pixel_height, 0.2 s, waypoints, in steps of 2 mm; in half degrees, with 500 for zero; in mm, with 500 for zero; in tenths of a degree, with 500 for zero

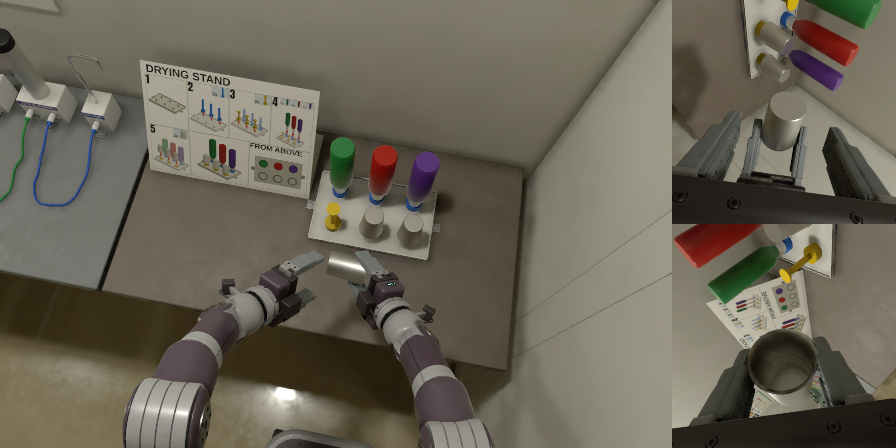R 69 1124 349, -40 50 77, -17 79 -59, 56. L -27 1085 323, 63 56 54, 18 -78 60, 80. Base. Camera 2193, 2 93 37, 100 -2 0

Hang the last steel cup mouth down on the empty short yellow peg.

R359268534500500500490 L310275553500500500500 B500500500
